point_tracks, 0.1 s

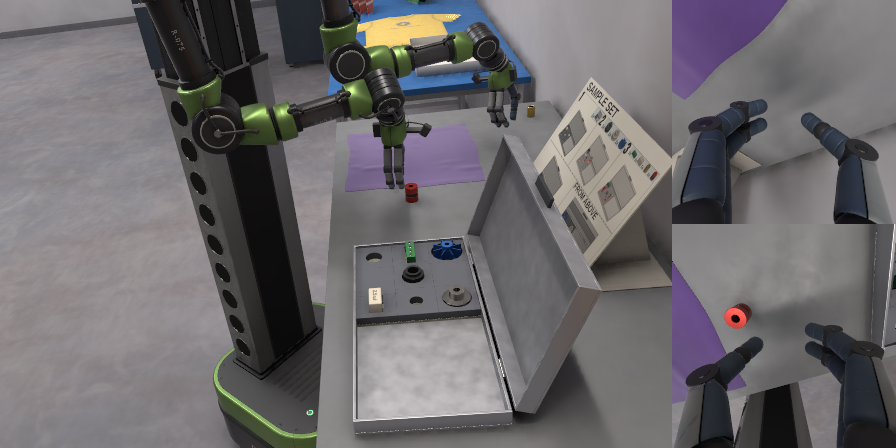R 145 -110 1422, 14 88 46, -23 48 -84, 46, tips 0 -32 145, 12 31 147, -12 31 147. L 464 -286 1655, 24 90 38, 69 -43 58, 37, tips 0 28 145, 12 -26 146, -12 -26 146. Base. Camera 778, -12 -84 -53
0: (392.5, 126.6, 1.366)
1: (399.3, 169.8, 1.450)
2: (395.1, 181.7, 1.394)
3: (0.000, -0.032, 0.145)
4: (0.012, 0.031, 0.147)
5: (-0.012, 0.031, 0.147)
10: (500.4, 73.5, 1.610)
11: (511.9, 113.9, 1.672)
12: (500.8, 120.8, 1.638)
13: (0.000, 0.028, 0.145)
14: (0.012, -0.026, 0.146)
15: (-0.012, -0.026, 0.146)
base: (0.000, 0.000, 0.000)

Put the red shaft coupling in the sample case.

0: (405.0, 121.1, 1.409)
1: (410.5, 161.6, 1.497)
2: (405.9, 174.2, 1.444)
10: (508.5, 62.4, 1.664)
11: (519.4, 101.2, 1.729)
12: (510.3, 108.2, 1.693)
13: (0.000, 0.027, 0.145)
15: (-0.012, -0.025, 0.146)
